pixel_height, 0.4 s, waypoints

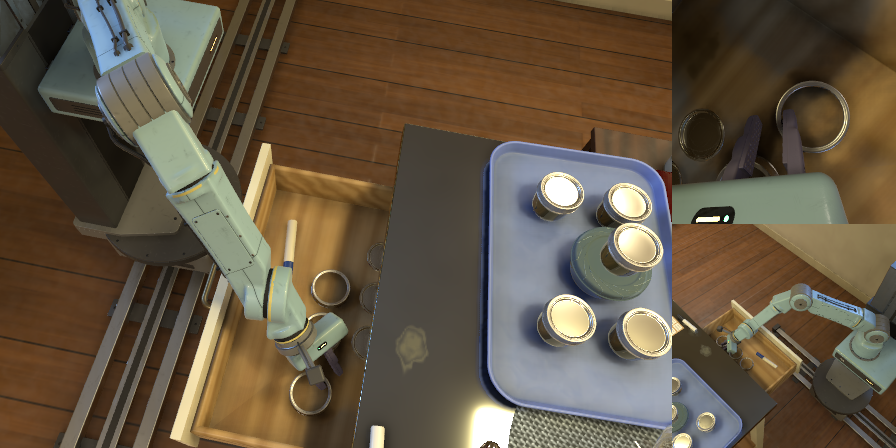R 23 905 169, 45 72 -54, -77 0 -64, 26. Camera 922, 5 89 46, 100 -5 0

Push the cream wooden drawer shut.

R293356103499496499500
